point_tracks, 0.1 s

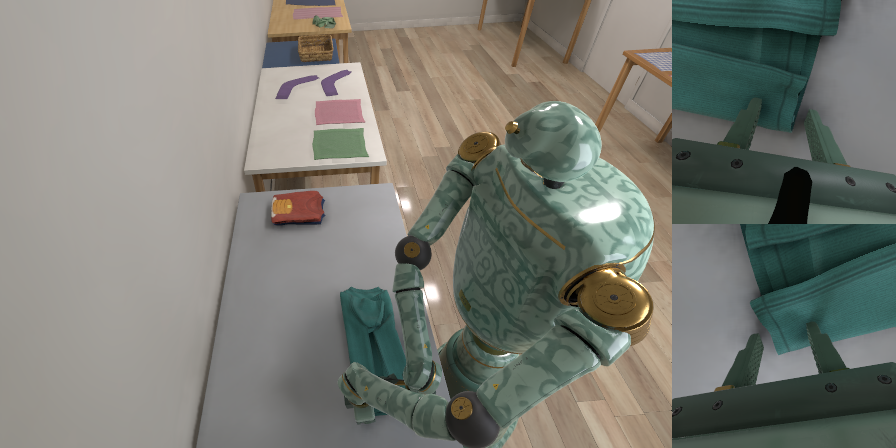R 210 495 1078, 3 68 73, -11 -73 68, 51. L 82 505 1075, 15 64 75, 11 75 -66, 50. Base. Camera 1135, -4 -71 -70
0: (416.8, 386.9, 0.990)
1: (414.8, 416.9, 1.054)
2: (408.4, 390.2, 1.102)
10: (360.4, 393.9, 0.984)
11: (367.0, 421.4, 1.052)
12: (363.0, 394.2, 1.098)
base: (0.000, 0.000, 0.000)

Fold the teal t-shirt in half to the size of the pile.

0: (416.8, 387.1, 0.992)
1: (414.8, 417.0, 1.056)
2: (408.5, 390.4, 1.104)
10: (360.5, 394.1, 0.986)
11: (367.1, 421.5, 1.054)
12: (363.1, 394.4, 1.100)
